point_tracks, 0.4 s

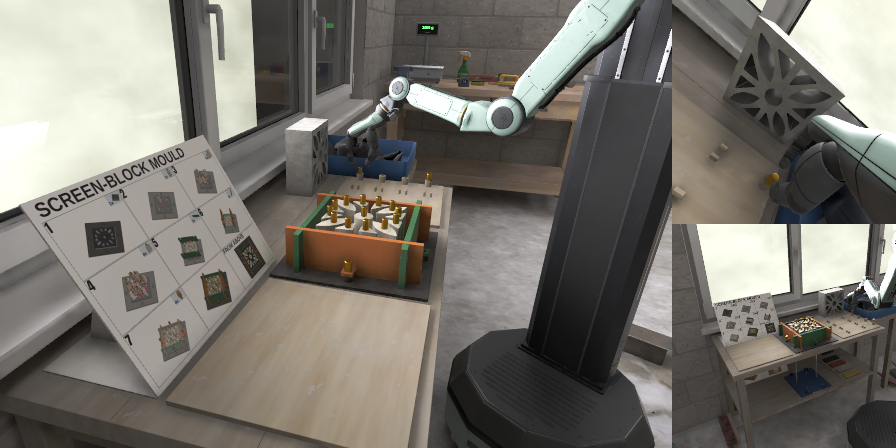R 81 -207 1483, -1 90 44, -97 -11 22, 13, tips 19 34 148, 21 79 150, 8 52 89, -13 49 79. Base. Camera 466, 2 -92 -40
0: (360.6, 123.9, 1.430)
1: (364.4, 160.5, 1.479)
2: (354.7, 159.7, 1.486)
3: (0.019, 0.034, 0.148)
4: (0.021, 0.079, 0.150)
5: (0.008, 0.052, 0.089)
6: (-0.013, 0.049, 0.079)
base: (0.000, 0.000, 0.000)

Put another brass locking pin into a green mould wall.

0: (360.4, 129.9, 1.437)
1: (362.6, 166.1, 1.488)
2: (355.5, 165.4, 1.493)
3: (0.020, 0.039, 0.148)
4: (0.022, 0.071, 0.150)
6: (-0.014, 0.049, 0.079)
